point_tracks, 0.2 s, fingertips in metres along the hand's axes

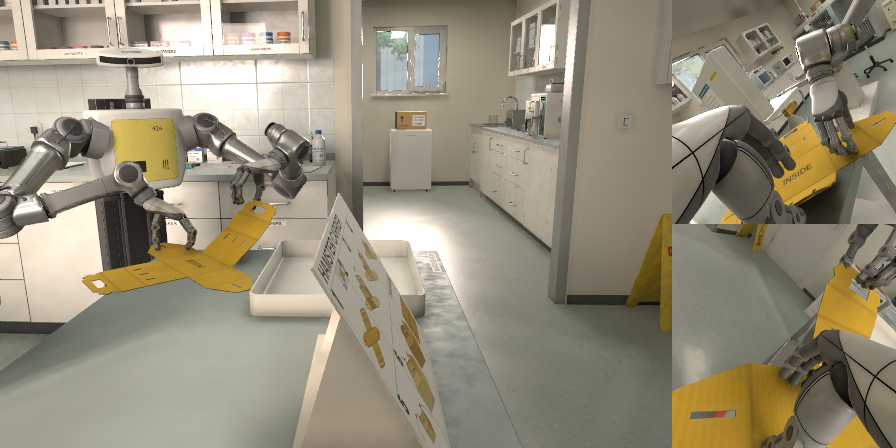R -473 61 1541, 1 98 17, 99 -3 10, 69, tips 12 8 134, 25 93 135, 7 93 135, -11 94 131. L -271 -67 1534, -28 96 -3, 71 23 66, 39, tips 12 -13 134, 25 -68 136, 6 -68 135, -11 -69 131. Base. Camera 1236, -2 -97 -22
0: (169.6, 203.2, 1.520)
1: (156.7, 244.6, 1.536)
2: (188.0, 243.5, 1.545)
3 thumb: (0.012, 0.008, 0.134)
4 index: (0.025, 0.093, 0.135)
5 middle: (0.007, 0.093, 0.135)
6 ring: (-0.011, 0.094, 0.131)
10: (253.5, 160.4, 1.539)
11: (249.9, 202.5, 1.554)
12: (233.1, 197.2, 1.515)
13 thumb: (0.012, -0.013, 0.134)
14 index: (0.025, -0.068, 0.136)
15 middle: (0.006, -0.068, 0.135)
16 ring: (-0.011, -0.069, 0.131)
base: (0.000, 0.000, 0.000)

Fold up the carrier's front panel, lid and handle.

0: (170.5, 205.4, 1.521)
1: (156.3, 246.3, 1.537)
2: (187.9, 246.0, 1.547)
3 thumb: (0.011, 0.008, 0.134)
4 index: (0.025, 0.094, 0.135)
10: (245.1, 153.9, 1.516)
11: (242.7, 196.5, 1.534)
12: (226.7, 192.4, 1.499)
13 thumb: (0.013, -0.014, 0.134)
14 index: (0.025, -0.062, 0.136)
15 middle: (0.006, -0.063, 0.135)
16 ring: (-0.011, -0.064, 0.131)
